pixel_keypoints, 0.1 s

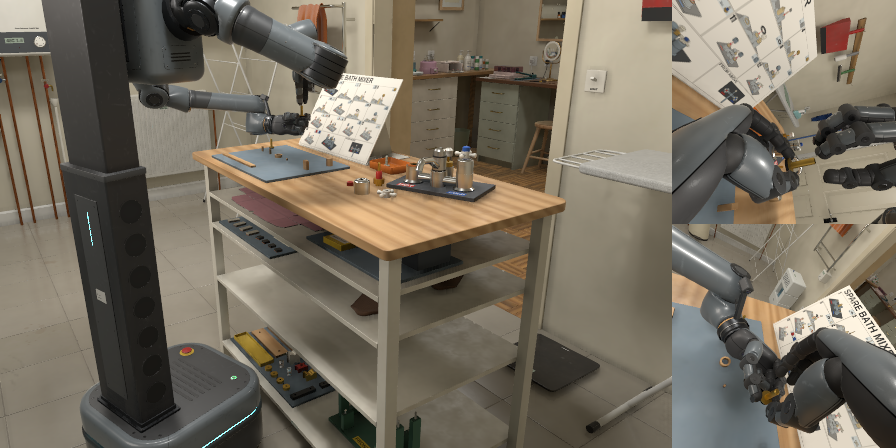R -110 -392 1773, -2 95 30, 3 -30 95, 32, tips 17 22 124, 26 71 125, 6 71 124, -13 40 67. L -111 -341 1799, 33 1 -94, -93 -17 -33, 6, tips 17 -30 124, 25 -60 124, 6 -45 65, -13 -42 58. Base. Camera 1288, -1 -94 -34

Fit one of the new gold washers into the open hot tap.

R464260502463319505465318499t501510498i500495499m500496499r500500499 L455348500462338501467340499t502492498i500507498m500500500r500501501 B500500500
